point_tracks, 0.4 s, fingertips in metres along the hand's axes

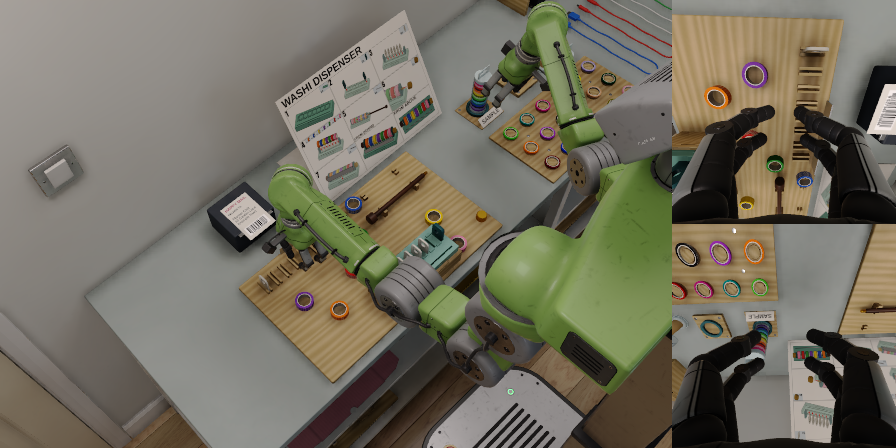R 390 -314 1665, -14 35 93, -73 59 -34, 50, tips 18 -33 147, 18 33 147, -18 33 147, -18 -33 147. L -74 66 1562, 5 53 84, -69 -60 42, 20, tips 19 18 147, 18 -18 147, -18 -28 147, -18 28 146. Base. Camera 1462, -5 -53 -84
0: (521.1, 60.4, 1.554)
1: (511.1, 81.3, 1.677)
2: (491.5, 97.0, 1.653)
3 thumb: (0.018, -0.033, 0.147)
4 index: (0.018, 0.033, 0.147)
5 middle: (-0.018, 0.033, 0.147)
6 ring: (-0.018, -0.033, 0.147)
10: (296.3, 224.0, 1.461)
11: (295.3, 247.5, 1.571)
12: (307.5, 258.7, 1.554)
13 thumb: (0.019, 0.018, 0.147)
14 index: (0.018, -0.018, 0.147)
15 middle: (-0.018, -0.028, 0.147)
16 ring: (-0.018, 0.028, 0.146)
base: (0.000, 0.000, 0.000)

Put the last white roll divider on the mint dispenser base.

0: (522.0, 60.4, 1.553)
1: (511.9, 81.2, 1.676)
2: (492.2, 97.0, 1.652)
10: (293.1, 225.1, 1.461)
11: (290.1, 246.3, 1.574)
12: (307.0, 261.9, 1.551)
13 thumb: (0.018, 0.027, 0.147)
14 index: (0.018, -0.027, 0.147)
15 middle: (-0.018, -0.027, 0.147)
16 ring: (-0.018, 0.027, 0.146)
